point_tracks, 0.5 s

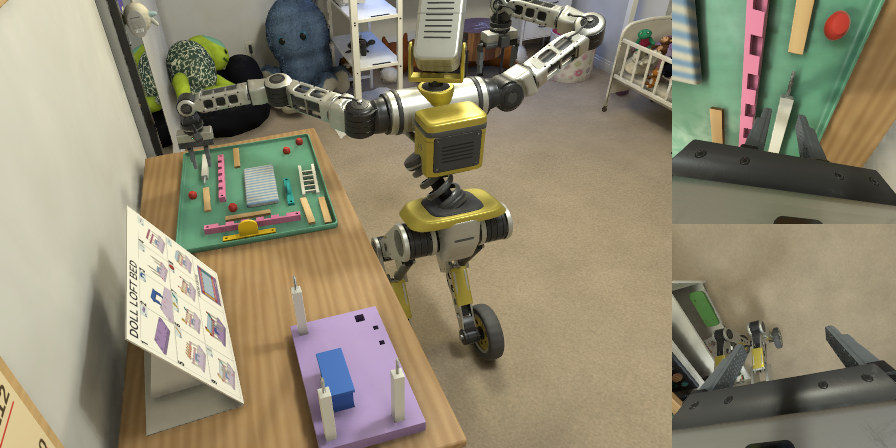R 549 -541 1814, 8 80 60, 97 -20 14, 110. L -444 -200 1756, 8 80 59, -98 16 -10, 35. Base. Camera 913, -8 -80 -60
0: (498.8, 29.7, 1.743)
1: (477.4, 68.3, 1.805)
2: (512.5, 62.3, 1.823)
10: (192.8, 129.8, 1.685)
11: (193.0, 163.9, 1.754)
12: (209.6, 161.3, 1.759)
base: (0.000, 0.000, 0.000)

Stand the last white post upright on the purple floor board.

0: (498.9, 29.7, 1.742)
1: (477.5, 68.3, 1.804)
2: (512.6, 62.3, 1.823)
10: (192.9, 130.6, 1.686)
11: (193.1, 164.6, 1.755)
12: (209.7, 162.0, 1.760)
base: (-0.001, 0.000, 0.000)
